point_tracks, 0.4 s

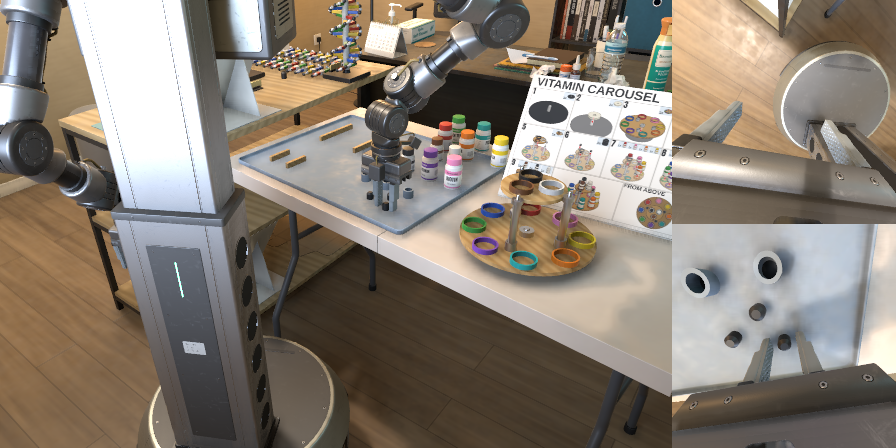R 118 -50 1308, 4 86 51, 74 32 -59, 33. L -480 106 1392, 7 81 58, 95 12 -28, 110. Base. Camera 1373, -3 -86 -51
0: (385.2, 155.5, 1.247)
1: (376.1, 198.9, 1.323)
2: (393.8, 205.4, 1.292)
10: (131.1, 226.5, 1.323)
11: (167.0, 268.6, 1.374)
12: (123.0, 261.6, 1.411)
base: (0.000, 0.000, 0.000)

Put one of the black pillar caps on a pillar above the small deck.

0: (385.3, 155.6, 1.247)
1: (380.4, 200.6, 1.316)
2: (389.4, 203.9, 1.300)
10: (131.1, 226.6, 1.323)
11: (167.0, 268.7, 1.373)
12: (123.0, 261.6, 1.410)
